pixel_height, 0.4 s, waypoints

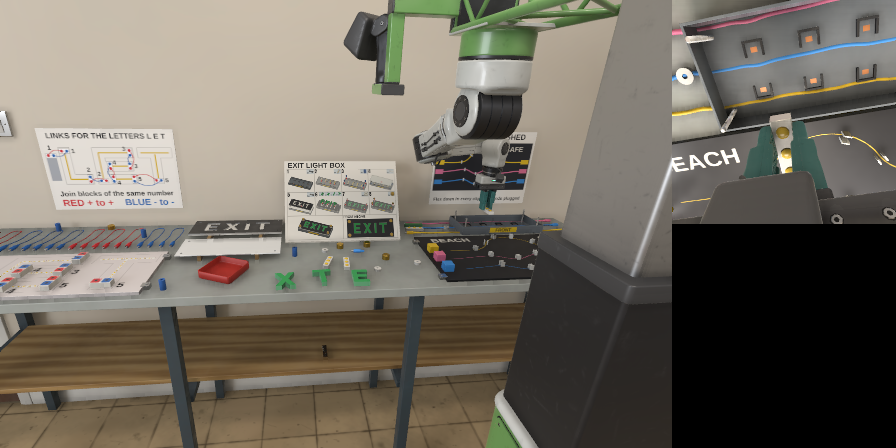R 581 426 1324, 0 100 0, 99 0 12, 17. Base. Camera 537, 1 36 93, 100 -2 0

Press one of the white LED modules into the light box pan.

R485205112500500500483 B522457501
